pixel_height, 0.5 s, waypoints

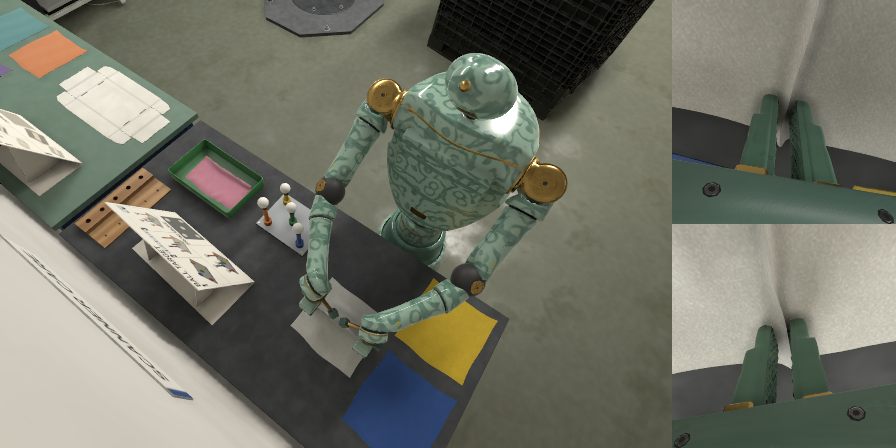R -20 1214 345, 0 100 0, -59 0 -81, 11. L 143 1214 222, 0 100 -1, 59 1 81, 11. Base. Camera 1227, 3 88 47, 100 -4 0

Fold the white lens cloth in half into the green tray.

R315304011500500499496 L365343010500500500489 B500500500
